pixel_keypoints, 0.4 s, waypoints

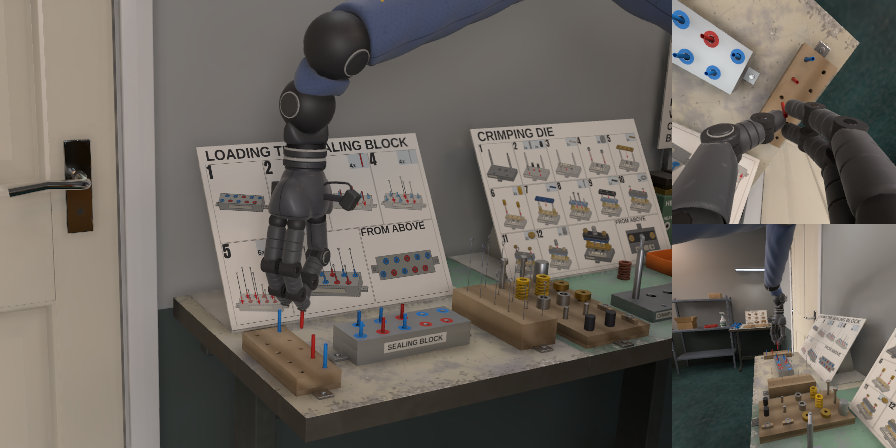R -53 96 1357, -5 98 18, -52 13 -85, 0, tips 0 -9 177, 15 10 179, -15 8 177. Base. Camera 559, 3 -96 -26

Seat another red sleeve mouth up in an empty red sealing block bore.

R517441518515563518509567518t500502499i500497499m500500500 B500500500
